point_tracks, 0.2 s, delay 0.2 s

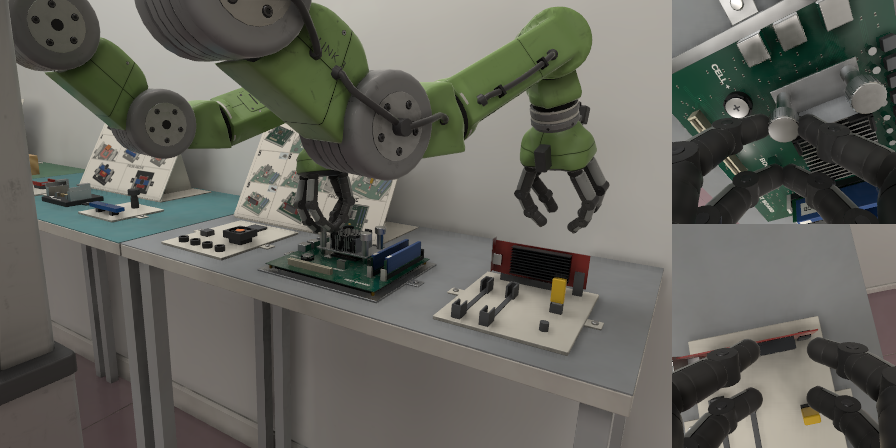R 335 -15 762, 29 80 52, 71 19 -68, 30, tips 18 -23 147, 18 23 147, -18 23 147, -18 -23 147. L -14 1 939, 9 99 7, 87 -11 47, 15, tips 20 15 145, 18 -16 147, -18 -6 145, -18 5 146. Base. Camera 1192, 1 -97 -25
0: (555.7, 141.0, 0.699)
1: (544.6, 209.9, 0.779)
2: (578.3, 215.7, 0.745)
3: (0.018, -0.023, 0.147)
4: (0.018, 0.023, 0.147)
5: (-0.018, 0.023, 0.147)
6: (-0.018, -0.023, 0.147)
10: (321.1, 158.0, 0.931)
11: (335.6, 222.7, 0.947)
12: (318.9, 224.9, 0.931)
13: (0.020, 0.015, 0.145)
14: (0.018, -0.016, 0.147)
15: (-0.018, -0.006, 0.145)
16: (-0.018, 0.005, 0.146)
base: (0.000, 0.000, 0.000)

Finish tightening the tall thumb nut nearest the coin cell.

0: (555.6, 141.0, 0.699)
1: (544.5, 209.9, 0.779)
2: (578.4, 215.7, 0.745)
3: (0.018, -0.023, 0.146)
4: (0.018, 0.024, 0.147)
5: (-0.018, 0.024, 0.147)
6: (-0.018, -0.024, 0.147)
10: (318.7, 158.1, 0.927)
11: (334.7, 219.7, 0.968)
12: (327.1, 225.0, 0.929)
13: (0.020, 0.020, 0.145)
14: (0.018, -0.020, 0.146)
15: (-0.018, -0.010, 0.145)
16: (-0.018, 0.009, 0.145)
